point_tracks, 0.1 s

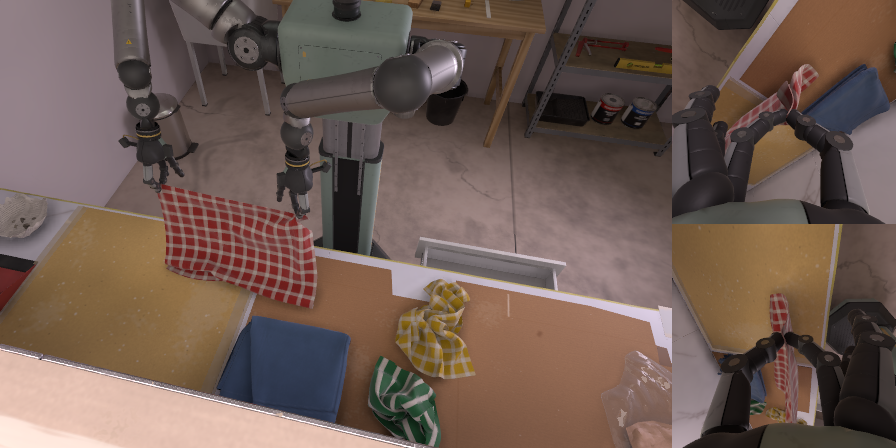R -499 -108 1182, -8 81 58, 20 -56 81, 0, tips 0 -8 145, 23 77 145, 0 7 148, -23 84 143. L -102 -34 1124, -5 76 65, 46 59 -66, 0, tips 0 11 143, 23 -78 145, 0 -2 146, -23 -78 145. Base. Camera 1979, 1 -61 -79
0: (150.4, 145.5, 1.112)
1: (156.1, 186.3, 1.174)
2: (160.0, 182.9, 1.190)
3: (0.000, -0.008, 0.145)
4: (0.023, 0.077, 0.145)
5: (0.000, 0.007, 0.148)
6: (-0.023, 0.084, 0.143)
10: (296.6, 172.8, 1.047)
11: (298.7, 212.4, 1.118)
12: (295.7, 208.1, 1.131)
13: (0.000, 0.011, 0.143)
14: (0.023, -0.078, 0.145)
15: (0.000, -0.002, 0.146)
16: (-0.023, -0.078, 0.145)
base: (0.000, 0.000, 0.000)

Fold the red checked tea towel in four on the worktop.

0: (148.2, 140.4, 1.099)
1: (153.4, 182.4, 1.158)
2: (157.4, 179.1, 1.174)
3: (0.000, 0.017, 0.131)
5: (0.000, -0.031, 0.122)
6: (-0.023, 0.089, 0.140)
10: (295.4, 167.6, 1.033)
11: (297.3, 208.6, 1.102)
12: (295.0, 204.3, 1.116)
13: (0.000, -0.009, 0.132)
14: (0.023, -0.079, 0.145)
15: (0.000, 0.030, 0.123)
